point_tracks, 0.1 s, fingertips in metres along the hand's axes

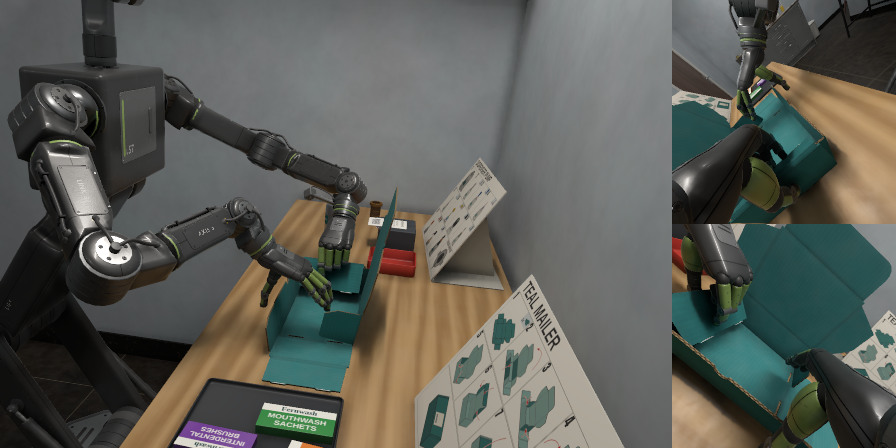R -84 163 1135, 2 94 34, 100 -2 -1, 96, tips 15 -18 120, 21 110 123, 3 113 121, -13 113 118, -27 106 101. L -23 119 1311, -10 96 24, 25 -21 94, 24, tips 15 -20 124, 16 -73 125, 6 -44 78, -10 -40 66, -22 -39 59. Base. Camera 1394, 8 -94 -32
0: (291.4, 248.3, 1.094)
1: (266.5, 302.3, 1.136)
2: (322.4, 301.2, 1.134)
3 thumb: (0.015, -0.018, 0.120)
4 index: (0.021, 0.110, 0.123)
5 middle: (0.003, 0.113, 0.121)
6 ring: (-0.013, 0.113, 0.118)
7 little: (-0.027, 0.106, 0.101)
10: (330.6, 224.3, 1.282)
11: (327.9, 269.8, 1.332)
12: (323.0, 275.3, 1.290)
13 thumb: (0.015, -0.020, 0.124)
14 index: (0.016, -0.073, 0.125)
15 middle: (0.006, -0.044, 0.078)
16 ring: (-0.010, -0.040, 0.066)
17 little: (-0.022, -0.039, 0.059)
base: (0.000, 0.000, 0.000)

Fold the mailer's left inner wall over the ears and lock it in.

0: (291.5, 248.4, 1.094)
1: (266.6, 302.4, 1.136)
2: (322.5, 301.3, 1.134)
3 thumb: (0.014, -0.018, 0.120)
4 index: (0.021, 0.112, 0.120)
5 middle: (0.003, 0.113, 0.122)
6 ring: (-0.012, 0.113, 0.118)
7 little: (-0.027, 0.109, 0.099)
10: (328.5, 228.6, 1.266)
11: (327.1, 272.4, 1.325)
12: (321.3, 279.5, 1.283)
13 thumb: (0.015, -0.018, 0.124)
14 index: (0.016, -0.075, 0.125)
15 middle: (0.006, -0.044, 0.077)
16 ring: (-0.010, -0.041, 0.065)
17 little: (-0.021, -0.039, 0.059)
base: (0.000, 0.000, 0.001)
